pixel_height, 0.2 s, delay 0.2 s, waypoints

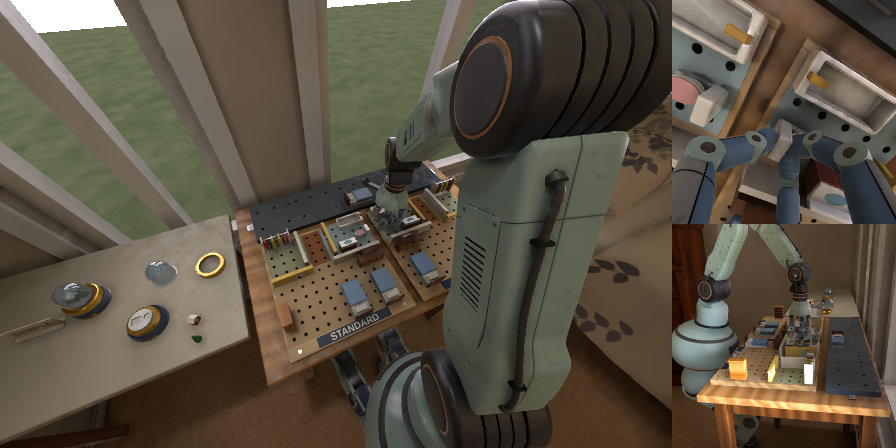R 160 565 442, 2 100 0, 93 -2 38, 5, tips 0 -15 145, 6 7 144, -4 7 142. Base. Camera 604, 0 80 60, 100 0 0

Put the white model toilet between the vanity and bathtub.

R385221034499500500524t500530480i472480472m526480474 B500500500
